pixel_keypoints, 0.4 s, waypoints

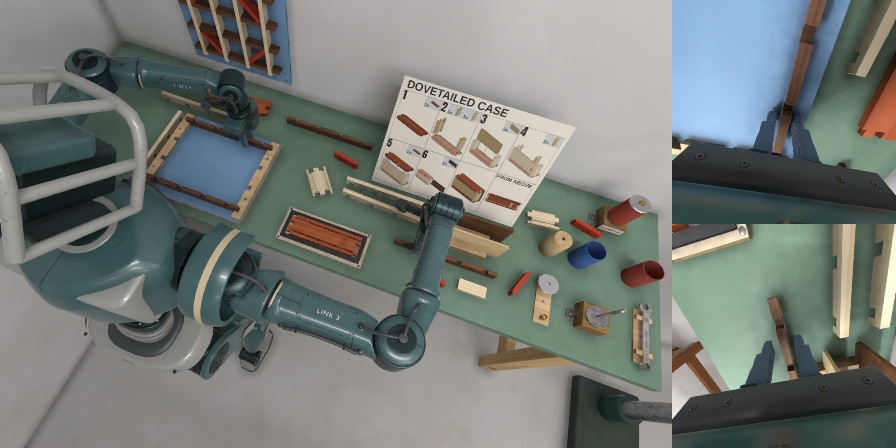R 218 54 941, -6 41 91, 34 -85 41, 28. L -263 -250 1058, -5 41 91, 34 -85 41, 22. Base. Camera 1783, 6 -41 -91

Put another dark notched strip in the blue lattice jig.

R593507521578538525580528513 L396311468408349471402365471 B500500500
